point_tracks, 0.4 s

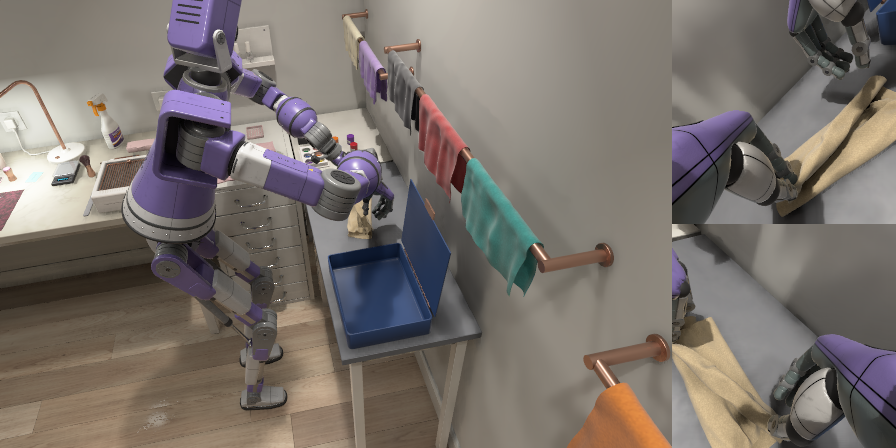R 110 -39 1501, -28 76 58, 88 -4 48, 18, tips 15 30 124, 21 63 126, 4 64 126, -13 64 122. L 55 -119 1636, 6 76 65, -99 -5 15, 0, tips 14 -40 125, 21 -52 126, 4 -49 125, -13 -47 122. Base. Camera 1757, -6 -75 -65
0: (383.1, 179.4, 1.431)
1: (365.0, 210.9, 1.492)
2: (375.3, 210.5, 1.510)
3: (0.015, 0.030, 0.124)
4: (0.021, 0.063, 0.126)
5: (0.004, 0.064, 0.126)
6: (-0.013, 0.064, 0.122)
10: (349.8, 158.5, 1.558)
11: (348.2, 188.1, 1.638)
12: (354.0, 188.3, 1.635)
13: (0.014, -0.040, 0.125)
14: (0.021, -0.052, 0.126)
15: (0.004, -0.049, 0.125)
16: (-0.013, -0.047, 0.122)
base: (0.000, 0.000, 0.000)

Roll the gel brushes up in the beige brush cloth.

3: (0.015, 0.029, 0.124)
5: (0.004, 0.065, 0.125)
13: (0.015, -0.049, 0.123)
14: (0.020, -0.045, 0.124)
15: (0.004, -0.047, 0.125)
